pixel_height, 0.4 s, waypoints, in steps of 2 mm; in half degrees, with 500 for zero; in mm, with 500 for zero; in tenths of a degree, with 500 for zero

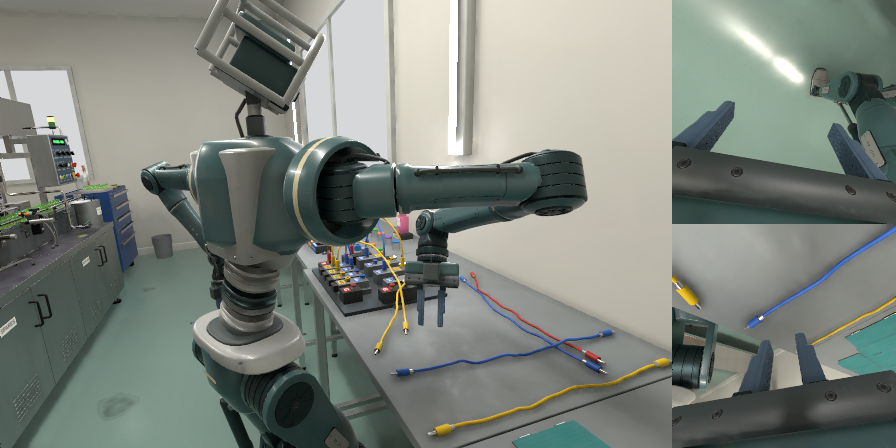R 177 379 698, -15 86 -48, 96 1 -28, 27. L -382 541 1093, 1 100 -1, 67 -1 -75, 110. Base. Camera 1332, -1 22 97, 100 6 0

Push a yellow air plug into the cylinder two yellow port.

R429319477499501500500 L228316396501500501500 B519544625
